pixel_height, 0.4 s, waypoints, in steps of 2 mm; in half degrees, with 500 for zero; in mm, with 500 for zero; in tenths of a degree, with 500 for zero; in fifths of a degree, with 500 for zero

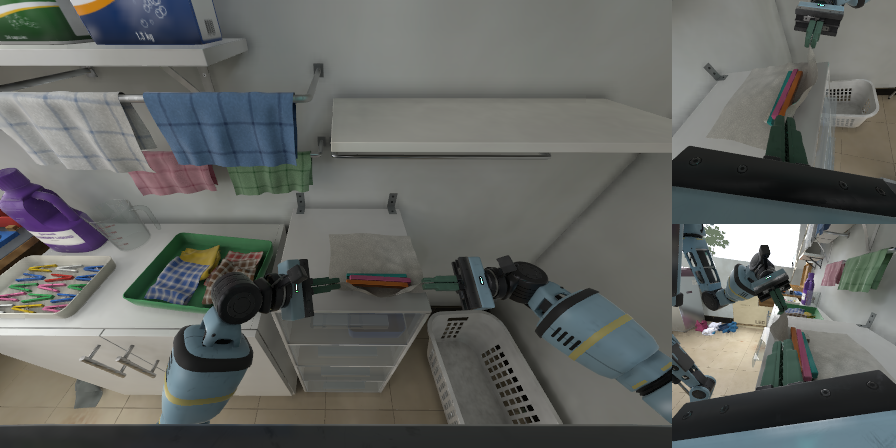R 212 451 283, -100 5 2, 0 -34 94, 2. L -5 446 280, 79 46 41, 15 50 -86, 2. Base. Head 0 43. Camera 1397, 0 68 73, 100 0 0

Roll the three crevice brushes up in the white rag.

R426276475474500500498 L333276477484493493498 B500500500 E499500
